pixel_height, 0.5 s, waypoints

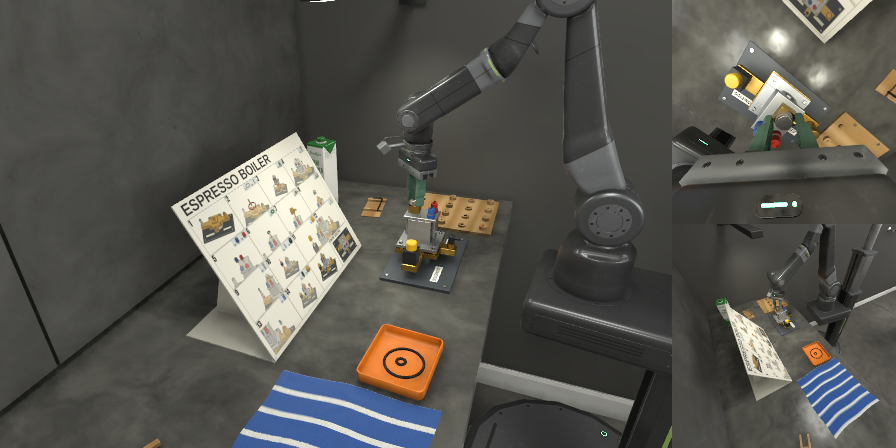R 181 491 1060, 0 100 0, -33 0 94, 31. Base. Camera 664, -2 46 89, 100 4 0

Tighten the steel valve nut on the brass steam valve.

R414198172500476500469
